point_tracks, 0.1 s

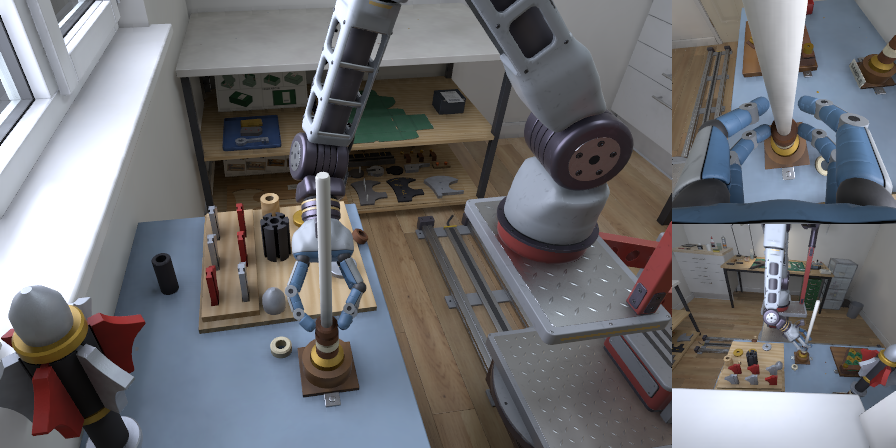R -14 141 704, 5 97 -22, -100 4 -5, 31, tips 18 -23 147, 18 24 146, -18 24 147, -18 -24 146. Base. Camera 686, 1 -78 -63
0: (321.4, 239.0, 0.731)
1: (342.9, 318.6, 0.706)
2: (308.0, 320.5, 0.703)
3: (0.018, -0.023, 0.147)
4: (0.018, 0.024, 0.146)
5: (-0.018, 0.024, 0.147)
6: (-0.018, -0.024, 0.146)
base: (0.000, 0.000, 0.000)

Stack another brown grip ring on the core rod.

0: (321.4, 238.7, 0.731)
1: (342.8, 318.4, 0.705)
2: (307.8, 320.3, 0.703)
3: (0.018, -0.023, 0.146)
5: (-0.018, 0.023, 0.146)
6: (-0.018, -0.023, 0.146)
